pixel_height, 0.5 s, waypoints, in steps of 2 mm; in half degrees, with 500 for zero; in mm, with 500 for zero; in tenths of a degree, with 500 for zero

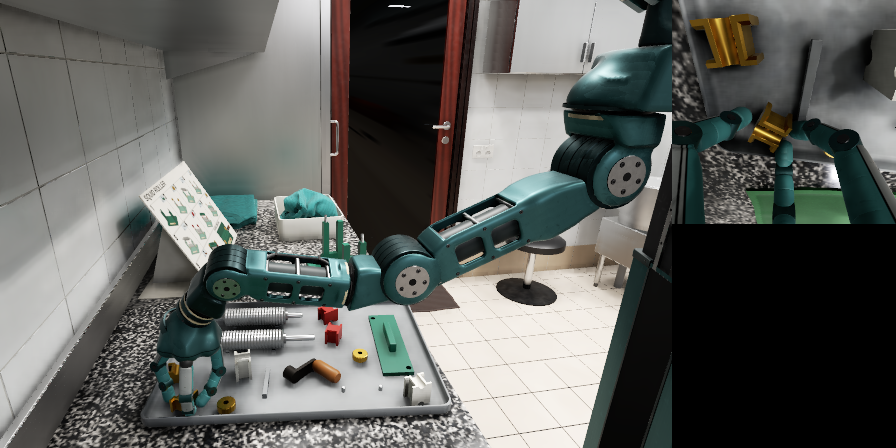R -232 495 536, -5 99 -13, 94 0 -35, 32, tips 0 -45 152, 12 7 153, -12 7 153. Base. Camera 1358, 0 33 94, 100 -1 0

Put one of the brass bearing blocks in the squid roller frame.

R191400432500500500478t500517500i500500500m500500500 B500500500
